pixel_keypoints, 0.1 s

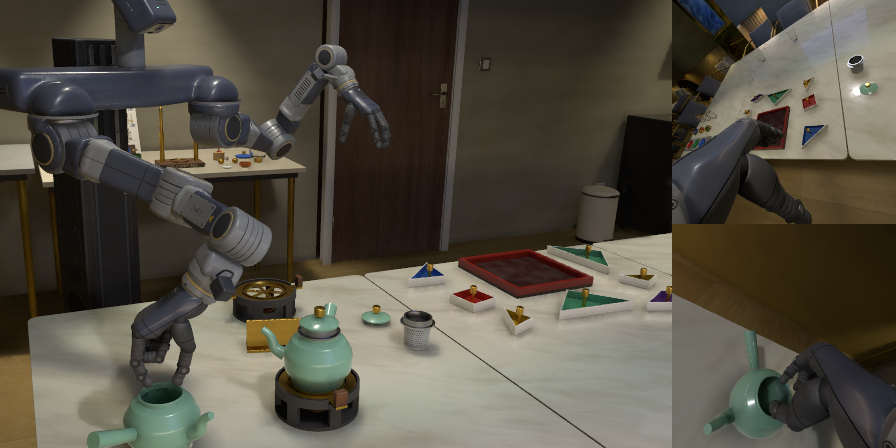R -251 222 976, -4 96 28, -98 2 -19, 14, tips 15 26 124, 15 67 125, 7 43 74, -10 40 66, -22 39 59. L 65 -217 1766, -4 96 27, -83 -18 53, 96, tips 15 12 123, 21 -106 124, 4 -106 125, -13 -107 122, -28 -104 102. Base. Camera 606, 3 -96 -27

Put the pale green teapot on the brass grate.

R323618495336731494315733496t500500500i500500500m500500500r500500499l500500500 L526306500 B500500500
